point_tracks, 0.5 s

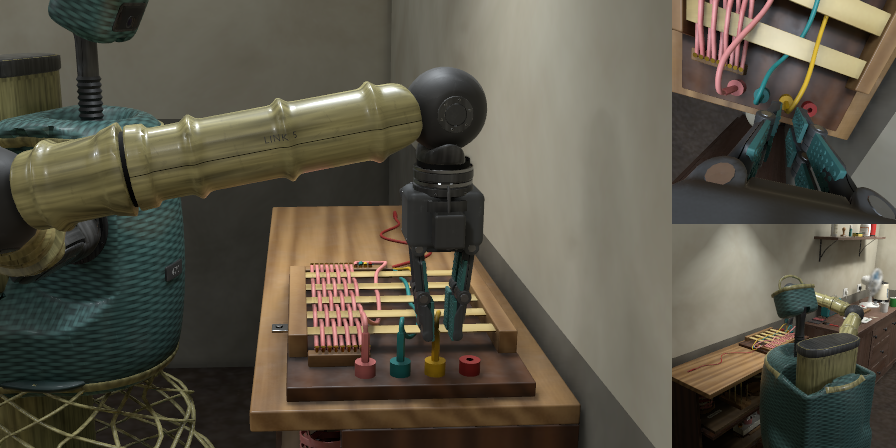R 115 104 932, 1 96 26, 100 -2 5, 18. Base. Camera 432, 0 -97 -26
0: (441.0, 211.7, 0.901)
1: (421.4, 317.0, 0.932)
2: (455.2, 316.1, 0.933)
base: (0.000, 0.000, 0.000)

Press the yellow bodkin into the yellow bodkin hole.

0: (441.4, 214.2, 0.901)
1: (429.5, 319.1, 0.932)
2: (447.4, 318.6, 0.933)
